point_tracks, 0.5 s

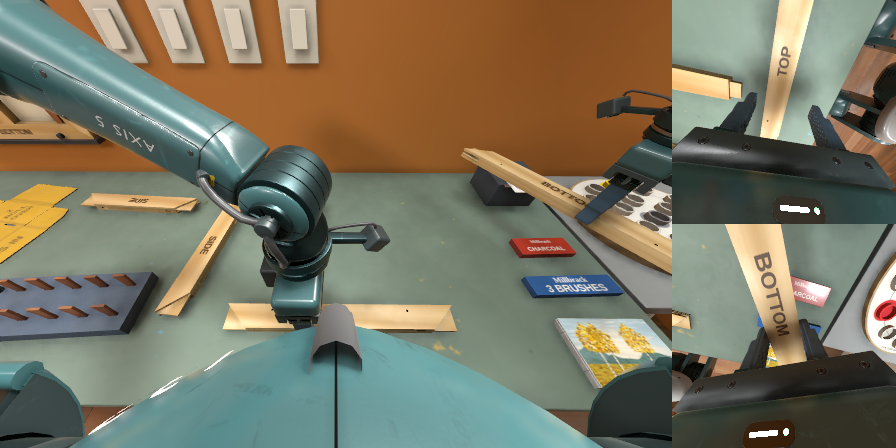R 432 -23 373, 1 68 74, 87 -37 33, 42. L -38 119 335, 1 69 73, -2 73 -69, 72. Base. Head 0 47. Camera 1217, 0 -68 -73
0: (674.2, 141.0, 0.285)
1: (584.9, 215.7, 0.363)
2: (603.0, 202.8, 0.383)
10: (300.0, 255.8, 0.248)
11: (306.1, 335.7, 0.303)
12: (312.5, 275.1, 0.367)
base: (0.000, 0.000, 0.000)
head: (0.000, 0.822)

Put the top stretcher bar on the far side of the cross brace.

0: (674.9, 140.7, 0.284)
1: (586.7, 214.4, 0.364)
2: (601.9, 203.6, 0.381)
10: (303.0, 266.4, 0.274)
11: (308.8, 333.9, 0.333)
12: (313.2, 284.6, 0.388)
